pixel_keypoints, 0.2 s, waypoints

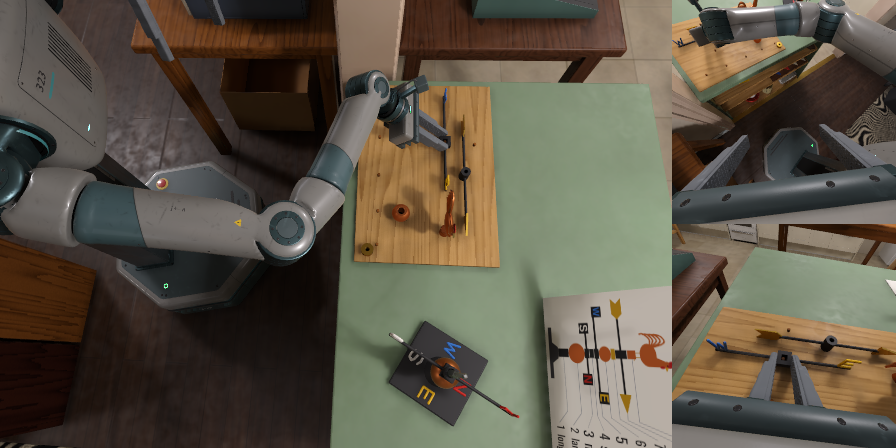R 249 -200 1026, 72 24 65, -5 95 -30, 25. L -267 -353 809, 19 66 73, -54 69 -49, 128. Base. Camera 1780, -6 -30 -95

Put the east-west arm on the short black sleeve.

R573342497604366493603378500 L326126500328247500383191500 B500500500
